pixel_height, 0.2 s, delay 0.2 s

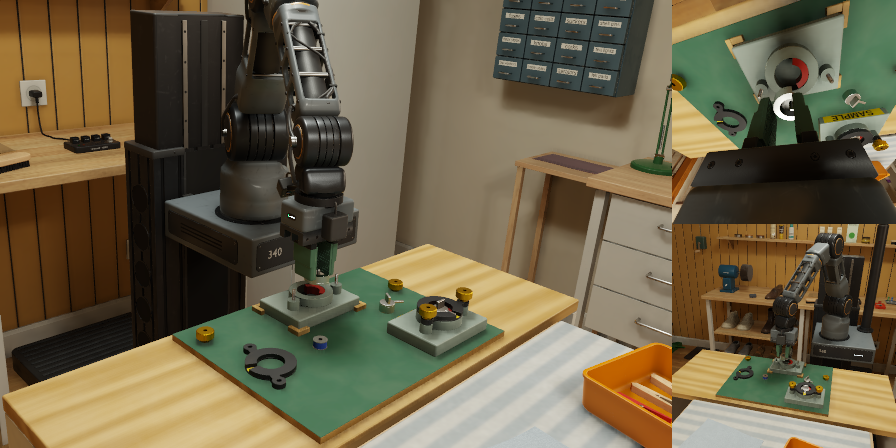R -7 390 907, 0 100 0, 74 0 67, 24. Base. Camera 482, 2 33 94, 100 -6 0

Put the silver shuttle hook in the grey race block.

R305269079500494501497 B500500500
